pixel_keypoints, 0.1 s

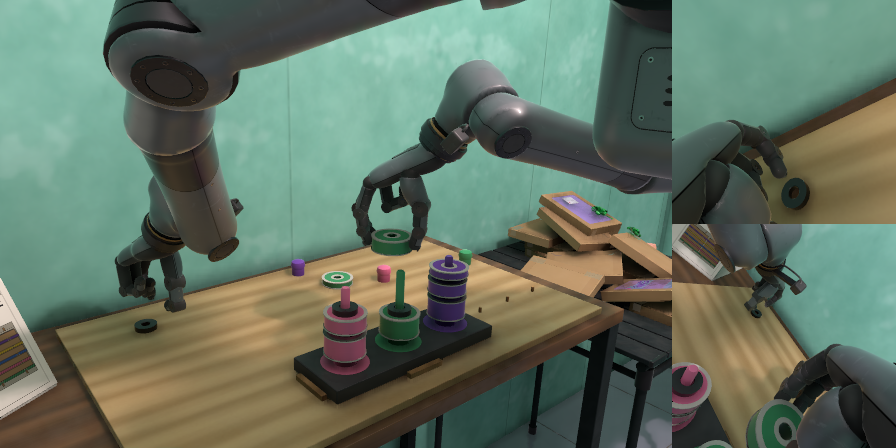R 76 16 812, 0 95 31, -89 -14 43, 49, tips 17 12 124, 26 78 125, 6 79 125, -13 42 57. L -269 123 885, 0 95 30, 80 18 -57, 27, tips 17 -17 108, 27 -76 109, 6 -44 75, -13 -40 66. Camera 447, 0 -95 -31

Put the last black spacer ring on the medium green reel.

R557389502572521505536512497t501513498i499494499m500492499r500499501 L299510510316627511298616507t500500500i500500500m500500500r500500500
